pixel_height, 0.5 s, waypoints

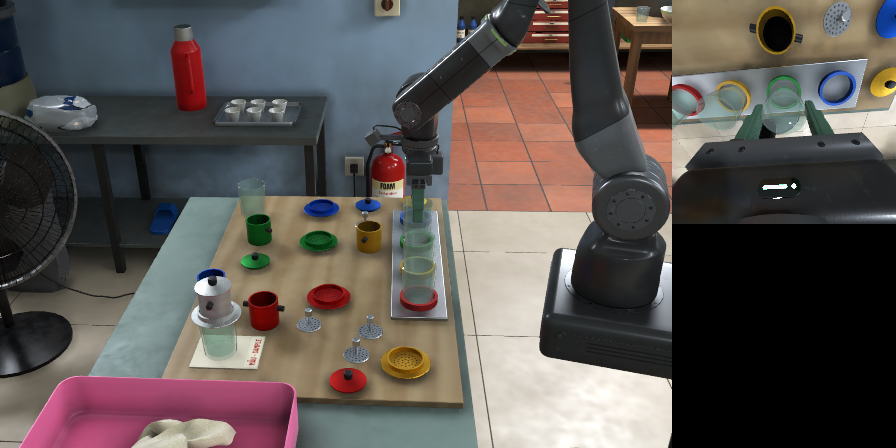R 143 647 1276, 0 100 -1, 7 1 100, 59. Base. Camera 748, -1 47 88, 100 2 0

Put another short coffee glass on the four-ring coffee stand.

R416215083500500500490 B500500500
